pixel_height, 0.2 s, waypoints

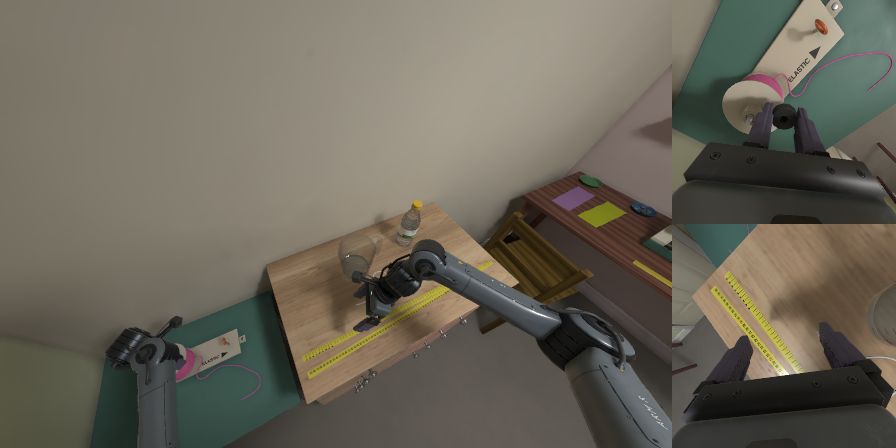R 70 688 237, -46 89 -7, 6 11 99, 94. L -510 829 130, 0 100 1, 83 0 -56, 32. Base. Camera 978, 0 76 65, 100 0 0

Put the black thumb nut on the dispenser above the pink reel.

R358310290 L161362158499458500497 B500500500
